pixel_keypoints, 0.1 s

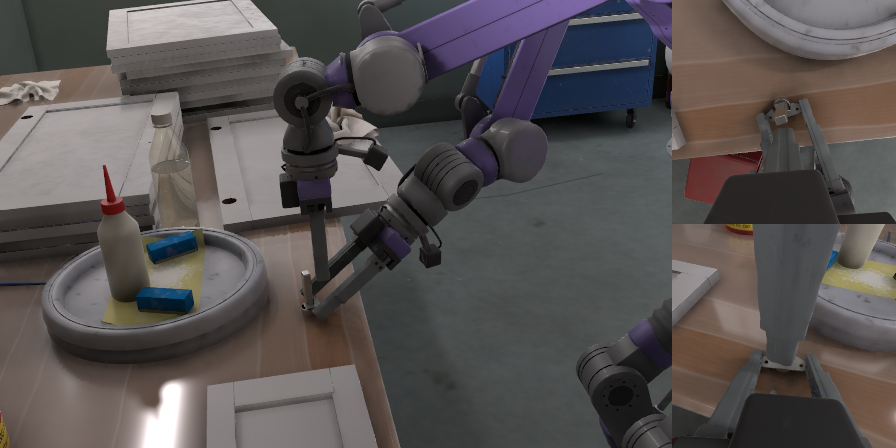R -25 101 1052, -73 68 3, -32 -39 86, 47. L -18 59 1032, 8 90 43, -8 -42 90, 0. Camera 1276, -8 -90 -43

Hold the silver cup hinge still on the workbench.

R549524493486628503476597495
